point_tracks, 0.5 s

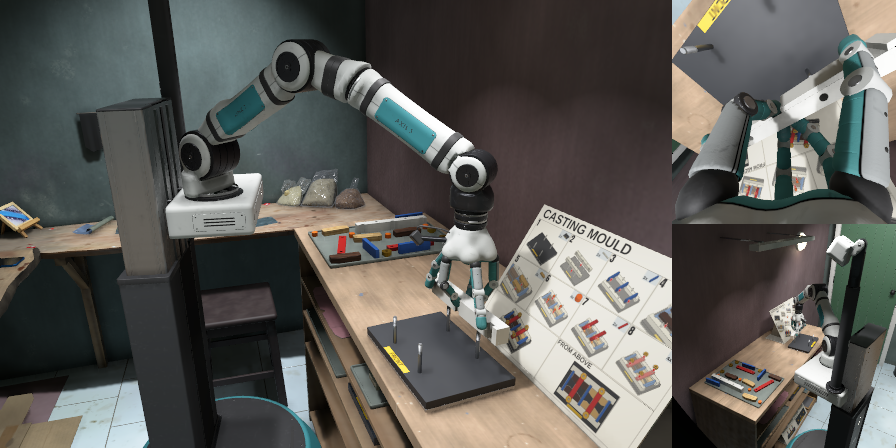R 252 145 964, 3 95 31, 95 -13 30, 18, tips 0 -18 145, 89 -29 145, 9 13 146, -10 13 146, -100 -33 140. Base. Camera 584, -3 -94 -33
0: (468.3, 239.4, 0.926)
1: (456.3, 299.2, 0.958)
2: (473.1, 295.9, 0.969)
3: (0.000, -0.018, 0.145)
4: (0.089, -0.029, 0.145)
5: (0.009, 0.013, 0.146)
6: (-0.010, 0.013, 0.146)
7: (-0.100, -0.033, 0.140)
base: (0.000, 0.000, 0.000)

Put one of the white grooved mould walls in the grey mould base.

0: (468.9, 242.2, 0.927)
1: (459.5, 301.2, 0.961)
2: (469.8, 299.3, 0.968)
3: (0.000, -0.004, 0.137)
4: (0.090, -0.030, 0.145)
5: (0.004, 0.002, 0.140)
6: (-0.005, 0.002, 0.140)
7: (-0.101, -0.032, 0.139)
base: (0.000, 0.000, 0.001)
